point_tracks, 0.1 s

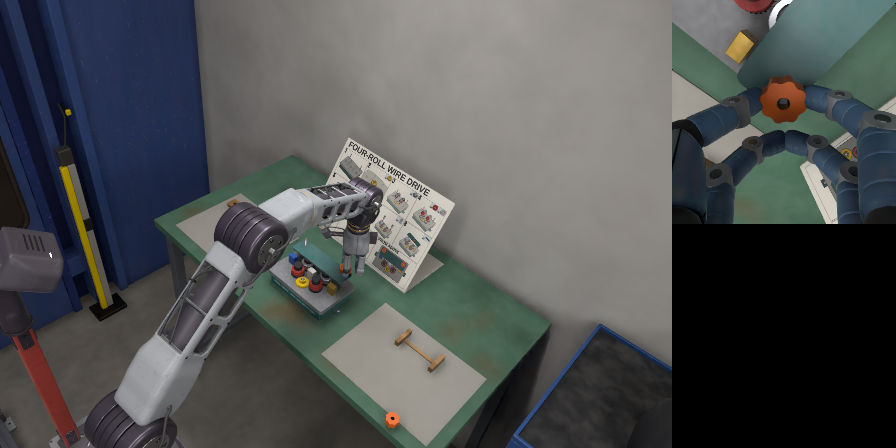R 43 122 1468, -9 75 66, 2 -66 75, 24, tips 18 -20 146, 18 20 146, -18 5 141, -18 -4 141. Base. Camera 1156, 9 -75 -65
0: (355.7, 235.4, 1.389)
1: (350.7, 273.5, 1.451)
2: (350.7, 261.7, 1.485)
3: (0.018, -0.020, 0.146)
4: (0.018, 0.020, 0.146)
5: (-0.018, 0.005, 0.141)
6: (-0.018, -0.004, 0.141)
base: (0.000, 0.000, 0.000)

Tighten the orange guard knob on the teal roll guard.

0: (355.1, 237.2, 1.382)
1: (347.2, 272.7, 1.451)
2: (352.7, 266.3, 1.471)
3: (0.018, 0.013, 0.129)
4: (0.018, -0.025, 0.118)
5: (-0.018, -0.022, 0.123)
6: (-0.018, 0.022, 0.123)
